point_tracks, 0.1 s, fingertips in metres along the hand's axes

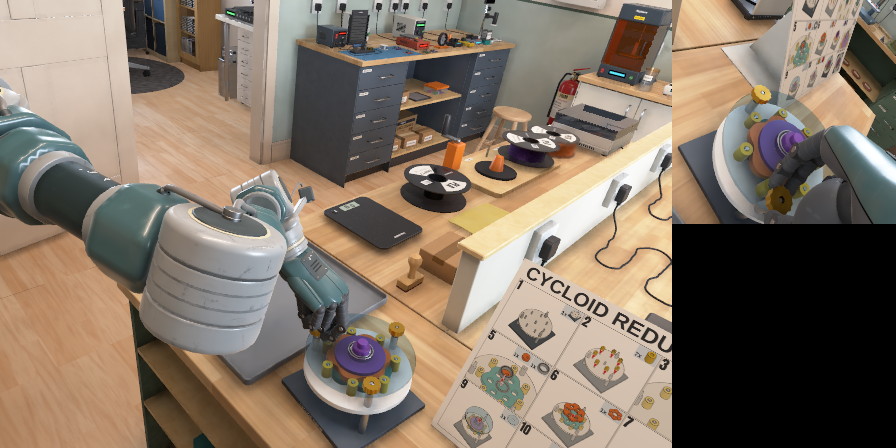R -28 160 785, -12 85 52, 89 32 -32, 18, tips 14 30 124, 24 62 125, 6 64 125, -10 40 61, -21 40 56. Base. Camera 659, 12 -85 -51
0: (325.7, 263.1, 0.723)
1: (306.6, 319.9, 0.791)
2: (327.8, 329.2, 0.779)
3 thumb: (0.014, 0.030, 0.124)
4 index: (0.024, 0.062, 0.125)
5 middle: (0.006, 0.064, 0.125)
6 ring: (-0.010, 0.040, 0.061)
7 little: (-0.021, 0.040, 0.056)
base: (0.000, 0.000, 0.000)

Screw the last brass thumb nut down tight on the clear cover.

0: (326.7, 262.4, 0.722)
1: (314.6, 319.8, 0.791)
2: (322.2, 328.9, 0.776)
3 thumb: (0.017, 0.051, 0.117)
4 index: (0.022, 0.052, 0.122)
5 middle: (0.006, 0.054, 0.121)
6 ring: (-0.010, 0.040, 0.058)
7 little: (-0.021, 0.040, 0.054)
